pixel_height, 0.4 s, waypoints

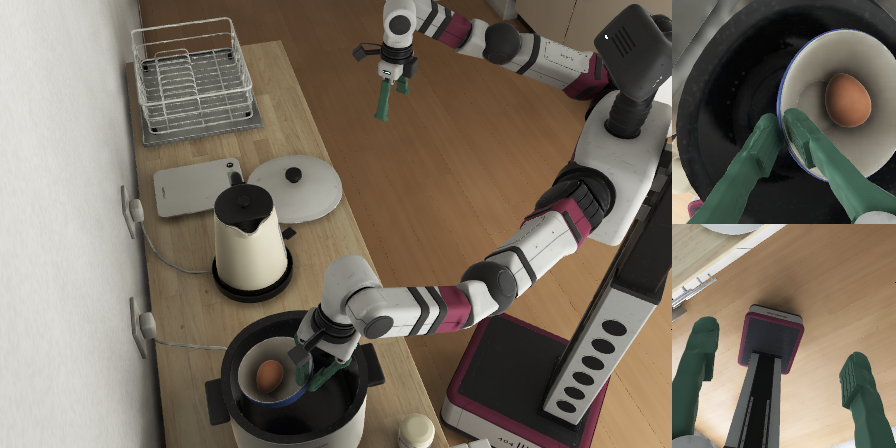R 134 872 1166, 0 100 0, 49 0 87, 100. L -37 910 491, -31 93 -21, -89 -21 40, 3. Camera 1126, 0 74 67, 100 -1 0

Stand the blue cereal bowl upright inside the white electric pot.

R391100255 L309401131501501501497
